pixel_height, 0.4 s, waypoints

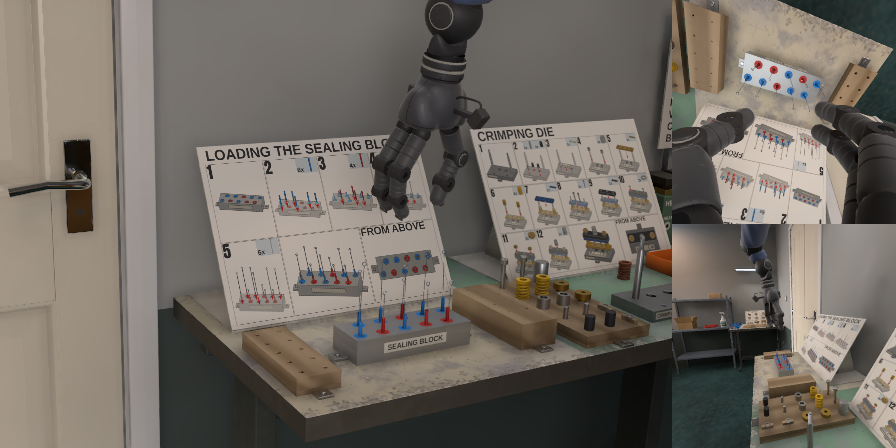R 127 321 1344, -12 98 13, -73 0 -69, 70, tips 0 -47 177, 15 45 178, -15 45 178. Base. Camera 559, 1 26 96, 100 -3 0

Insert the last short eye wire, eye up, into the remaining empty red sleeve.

done
